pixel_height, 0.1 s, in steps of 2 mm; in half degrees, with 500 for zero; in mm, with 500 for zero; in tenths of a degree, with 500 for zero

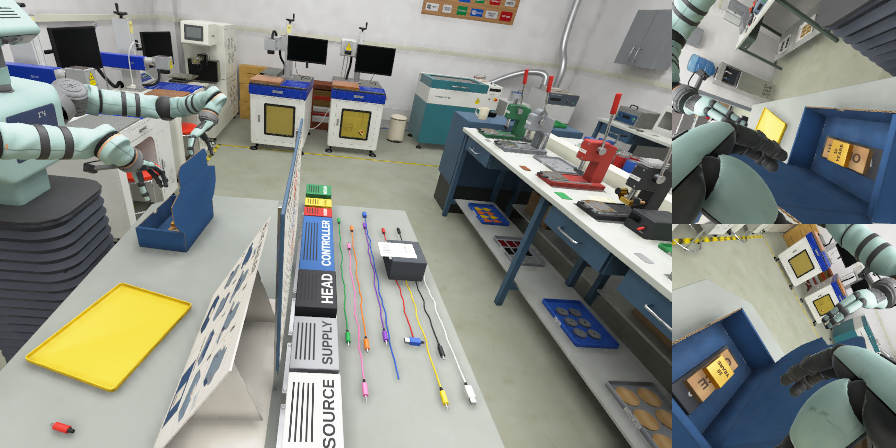R -461 473 891, 25 97 6, 3 -7 100, 72, tips 13 -3 105, 18 82 106, 3 81 106. L -417 460 1166, 22 96 -18, 45 6 89, 72, tips 13 3 104, 18 -82 105, 3 -81 105. Base. Camera 1538, 5 51 86, 99 -11 0

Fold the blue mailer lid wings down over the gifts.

R158188537498482498501t500500500i500501500m500501500 L202154542502507497501t500500500i500501500m500500500 B500500500
